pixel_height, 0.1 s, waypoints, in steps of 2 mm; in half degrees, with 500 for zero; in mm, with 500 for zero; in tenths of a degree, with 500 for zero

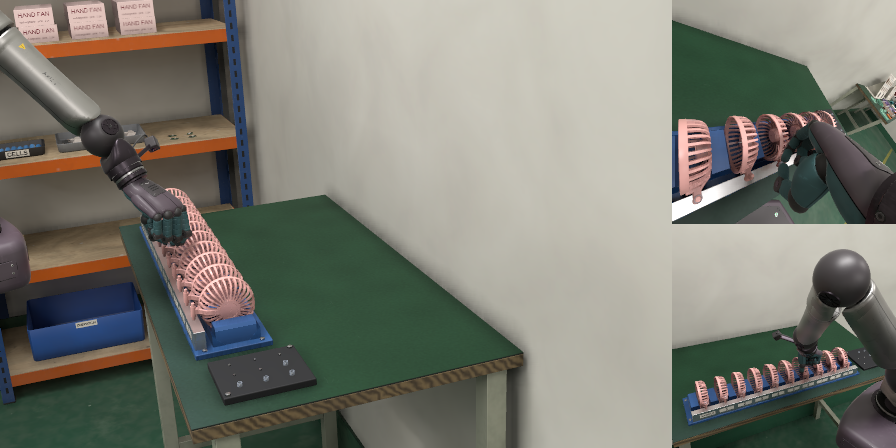R -337 531 1459, -2 100 3, 89 3 -45, 0, tips 17 36 106, 19 53 108, 6 44 68, -9 41 61, -21 39 55. Base. Camera 1408, -2 32 95, 100 5 0

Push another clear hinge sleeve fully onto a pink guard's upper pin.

R170246434497499498500t500502499i500499499m500500501r500500500l500500500 B500500500
